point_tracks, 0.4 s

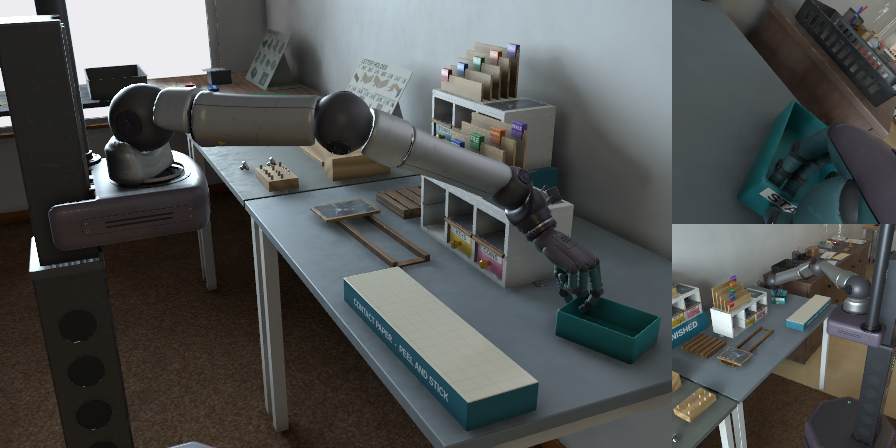R 433 139 1236, 12 96 27, 70 11 -71, 13, tips 15 33 125, 24 62 126, 6 61 126, -10 40 66, -21 39 60. Base. Camera 630, -3 -93 -36
0: (574.4, 236.8, 1.203)
1: (567.8, 298.6, 1.247)
2: (585.4, 302.1, 1.224)
3: (0.015, 0.033, 0.125)
4: (0.024, 0.062, 0.126)
5: (0.006, 0.061, 0.126)
6: (-0.010, 0.040, 0.066)
7: (-0.021, 0.039, 0.060)
base: (0.000, 0.000, 0.000)

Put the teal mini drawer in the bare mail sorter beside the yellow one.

0: (574.5, 236.8, 1.203)
1: (571.3, 299.3, 1.243)
2: (581.9, 301.4, 1.229)
3: (0.015, 0.041, 0.125)
4: (0.024, 0.052, 0.126)
5: (0.006, 0.051, 0.126)
